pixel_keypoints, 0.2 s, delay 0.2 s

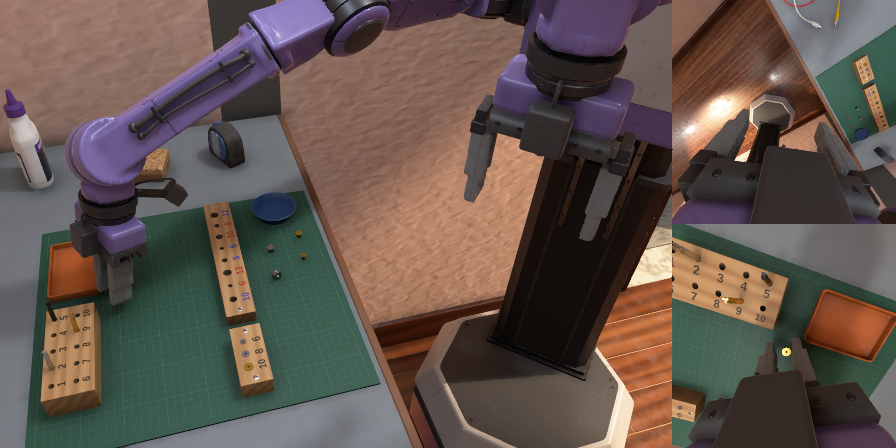R -303 86 862, -15 82 55, -70 -48 52, 24. L 174 -20 562, -1 75 67, -88 -33 35, 94. Camera 675, 1 -75 -67

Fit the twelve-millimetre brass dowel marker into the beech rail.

R275495510288614510272589509 L727285500
